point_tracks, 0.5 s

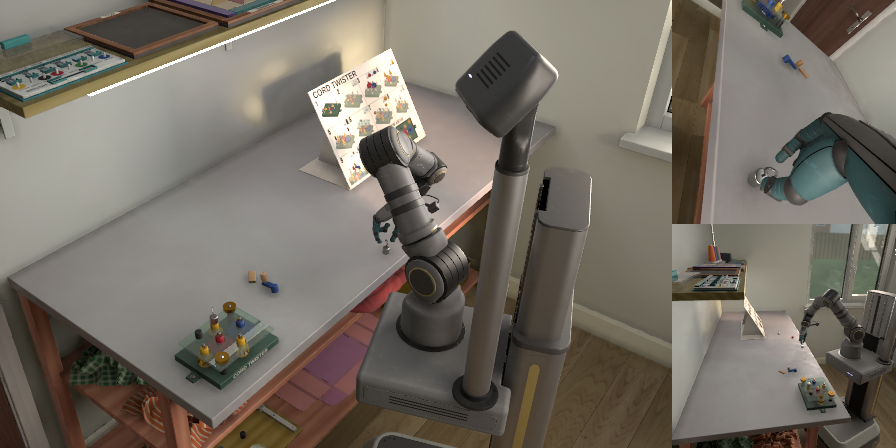R 127 38 1830, 0 83 56, -98 10 -16, 11, tips 13 23 105, 13 56 105, 5 36 62. Base. Camera 1110, 0 -82 -57
0: (387.2, 197.9, 1.763)
1: (391.0, 237.2, 1.833)
2: (379.2, 238.5, 1.828)
3: (0.013, 0.023, 0.105)
4: (0.013, 0.056, 0.105)
5: (0.005, 0.036, 0.062)
base: (0.000, 0.000, 0.000)

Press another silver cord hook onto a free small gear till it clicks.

0: (387.2, 203.2, 1.771)
1: (390.1, 242.2, 1.841)
2: (379.9, 243.2, 1.837)
3: (0.013, 0.028, 0.105)
4: (0.013, 0.052, 0.105)
5: (0.005, 0.036, 0.063)
